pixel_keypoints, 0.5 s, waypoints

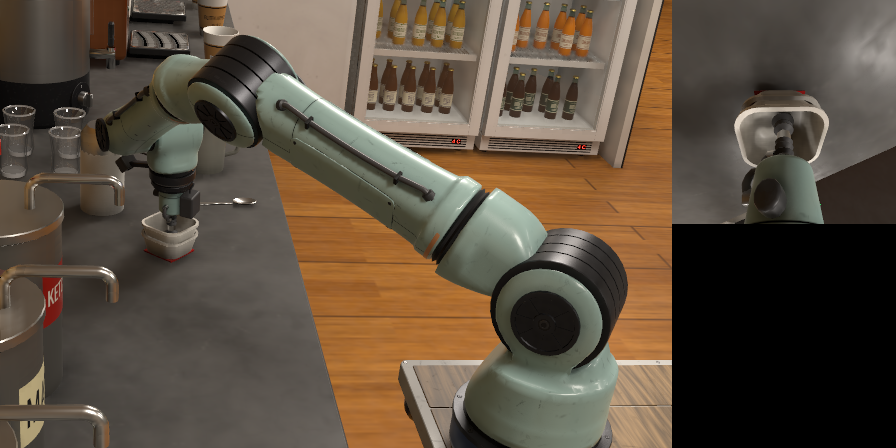R -259 24 1566, -9 86 50, 29 -46 84, 40. Camera 735, 11 -90 -42

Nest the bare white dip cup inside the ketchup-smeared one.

R362371458338480468356450467
